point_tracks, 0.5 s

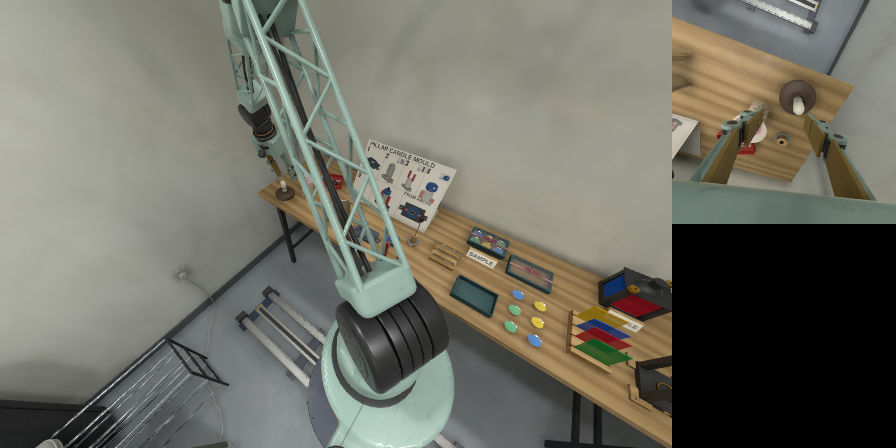R -247 -242 1095, 13 48 87, -90 -32 31, 81. Camera 1586, 0 -66 -75
0: (275.8, 155.2, 0.991)
1: (293.2, 176.1, 1.080)
2: (276.1, 170.9, 1.111)

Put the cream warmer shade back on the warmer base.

0: (278.7, 162.0, 0.968)
1: (299.2, 167.6, 1.083)
2: (279.3, 184.0, 1.077)
